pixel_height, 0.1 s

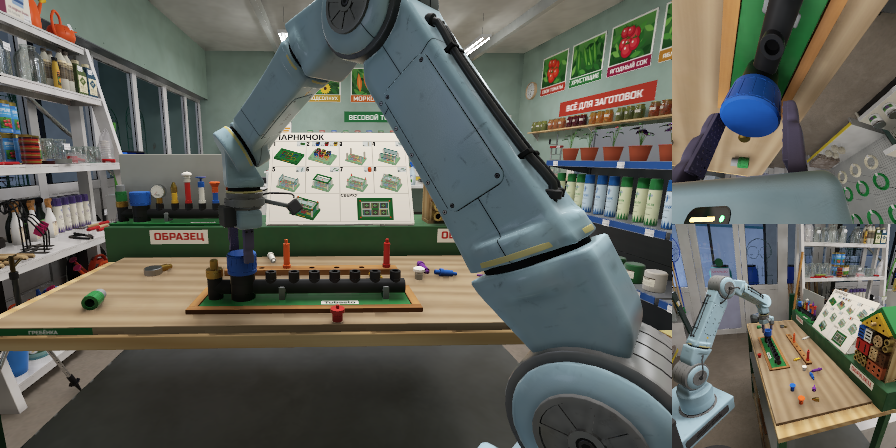R -161 174 626, 0 100 0, 59 0 -81, 62. Base. Camera 288, 0 18 98, 100 0 0

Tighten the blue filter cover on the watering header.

R253253114500449500500 B500500500
